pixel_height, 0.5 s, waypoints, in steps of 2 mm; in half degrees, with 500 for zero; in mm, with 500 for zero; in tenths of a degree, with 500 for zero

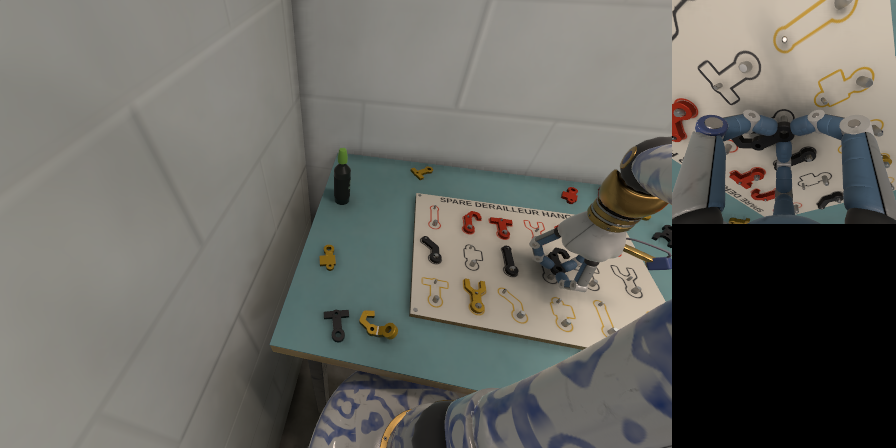R 423 494 323, 0 100 0, -95 0 -30, 18, tips 0 -17 131, 14 8 131, -15 9 131. Base. Camera 1509, 0 74 67, 100 0 0

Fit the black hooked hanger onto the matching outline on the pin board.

R550276498500500500485t500508495i489493493m512494492 B500500500
